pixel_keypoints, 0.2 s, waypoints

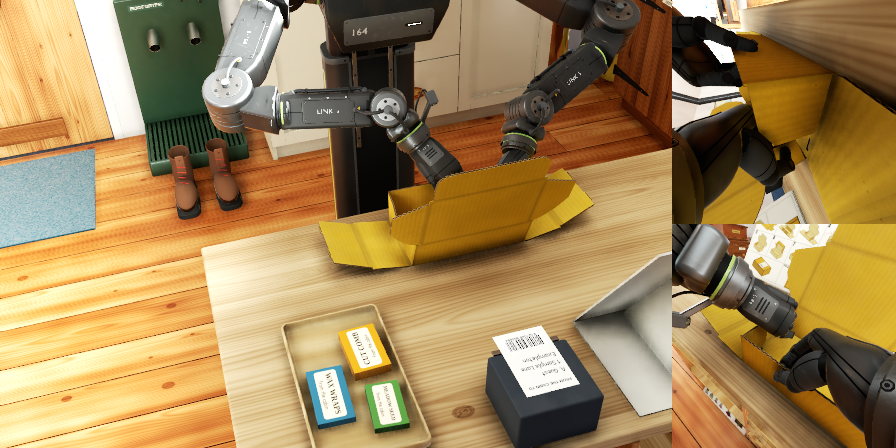R 230 -75 1434, 45 53 72, 48 53 -70, 0, tips 13 36 103, 15 47 104, 4 45 104, -10 42 102, -23 44 92. L 320 -13 1377, 32 93 -17, 94 -30 14, 0, tips 14 -32 90, 16 -44 92, 5 -38 52, -9 -35 47, -18 -35 43. Base. Camera 896, -7 -78 -62

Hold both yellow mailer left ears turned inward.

R598385501617439501623447501t500533478i501482491m500488494r501496498l500500500 L644408513677491512665499513t503485490i504517486m500500500r500500500l500500500
